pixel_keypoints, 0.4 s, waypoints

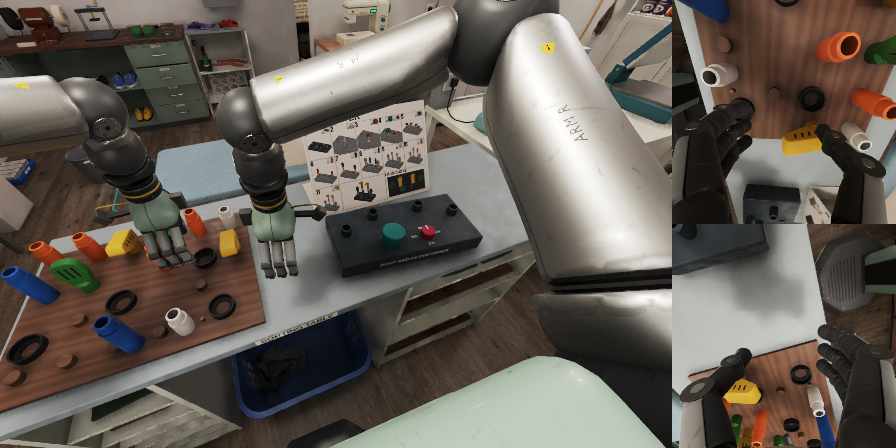R -113 62 568, 1 68 73, 12 73 -68, 77, tips 0 -48 144, 23 46 146, 0 47 146, -23 46 146. L -343 44 583, 0 68 73, -32 -69 64, 75, tips 0 47 145, 23 -46 147, 0 -46 146, -23 -46 146. Base. Camera 1477, 0 -68 -73

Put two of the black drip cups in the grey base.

R438482501448517497447568505t500499500i500500500m500500500r500500500 L318468501347504504344556497t500500500i500500500m500500500r500500500 B501565519
